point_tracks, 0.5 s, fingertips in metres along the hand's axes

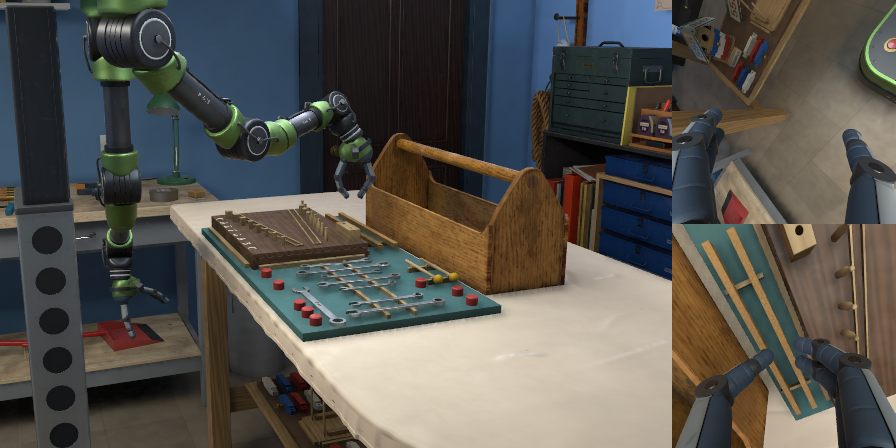R 48 -86 2204, -5 98 18, -100 -4 -6, 22, tips 0 -20 145, 12 19 147, -12 19 147. L -573 282 2456, 50 77 41, -52 64 -57, 126, tips 0 75 145, 12 -74 147, -12 -74 147. Base. Camera 1528, 0 -97 -23
0: (354.9, 147.7, 2.182)
1: (360.0, 191.9, 2.205)
2: (344.8, 191.2, 2.203)
3 thumb: (0.000, -0.020, 0.145)
4 index: (0.012, 0.019, 0.147)
5 middle: (-0.012, 0.019, 0.147)
10: (123.3, 286.5, 2.407)
11: (131.1, 332.6, 2.414)
12: (162.3, 298.9, 2.497)
13 thumb: (0.000, 0.075, 0.145)
14 index: (0.012, -0.074, 0.147)
15 middle: (-0.012, -0.074, 0.147)
base: (0.000, 0.000, 0.000)

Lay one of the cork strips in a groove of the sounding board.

0: (351.7, 166.6, 2.222)
1: (355.7, 209.2, 2.254)
2: (341.7, 209.3, 2.239)
3 thumb: (0.000, -0.020, 0.146)
10: (123.3, 286.6, 2.406)
11: (131.2, 332.7, 2.414)
12: (162.4, 298.9, 2.497)
